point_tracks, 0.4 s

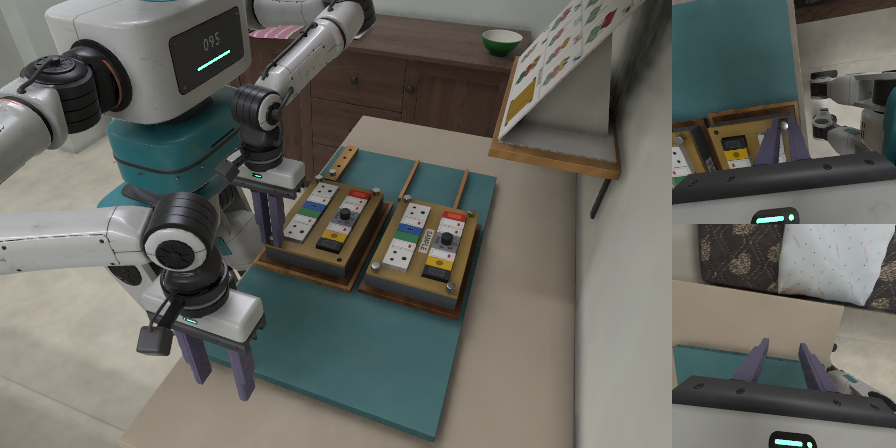R -147 206 625, 1 77 64, -93 -23 29, 56. L -118 24 877, 0 77 64, -93 -24 29, 14. Base. Camera 658, 0 -77 -64
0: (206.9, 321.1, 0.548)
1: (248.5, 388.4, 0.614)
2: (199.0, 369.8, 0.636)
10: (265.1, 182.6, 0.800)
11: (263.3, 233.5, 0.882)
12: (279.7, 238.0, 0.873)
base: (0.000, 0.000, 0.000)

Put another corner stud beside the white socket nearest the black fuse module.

10: (265.1, 183.4, 0.801)
11: (260.5, 233.3, 0.885)
12: (282.7, 239.4, 0.872)
